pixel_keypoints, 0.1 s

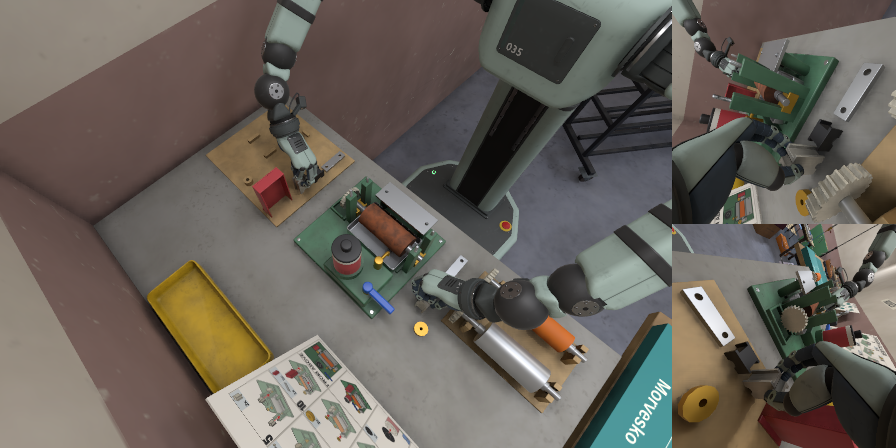R -82 -110 790, -16 58 80, 70 64 -32, 18, tips 12 23 104, 20 53 106, 5 54 105, -8 36 46. L 183 148 661, -15 57 80, 69 65 -33, 18, tips 13 -24 104, 20 -55 105, 6 -55 105, -8 -36 46. Base. Camera 715, -5 -43 -90

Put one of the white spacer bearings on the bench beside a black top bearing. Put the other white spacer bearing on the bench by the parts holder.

R469371501458421503471439500t500499500i500501500m500501500r500500500 L617568501599622499582598502t500501500i500499500m500499500r500500500 B500500500
